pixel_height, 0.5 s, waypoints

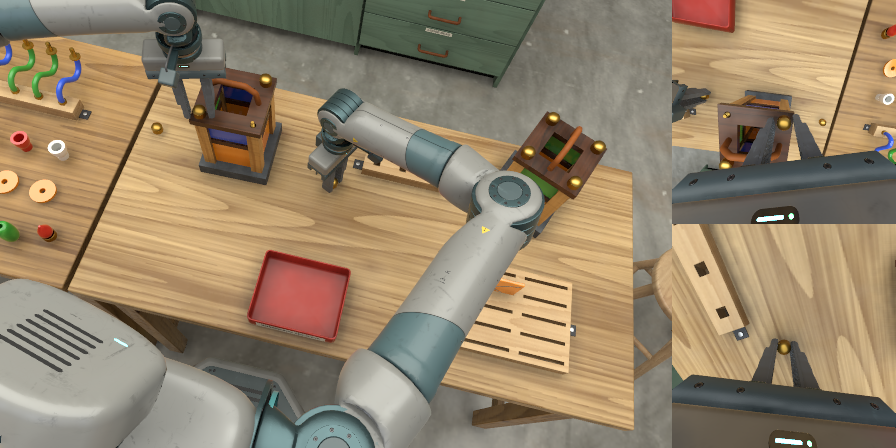R 71 1039 559, 0 100 0, -64 0 -77, 24. L -198 845 598, 0 100 0, -100 0 -8, 34. Base. Camera 1053, 7 91 40, 100 -8 0

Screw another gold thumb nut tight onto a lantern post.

R332181014500500500476 L198109208500350500500 B500500500
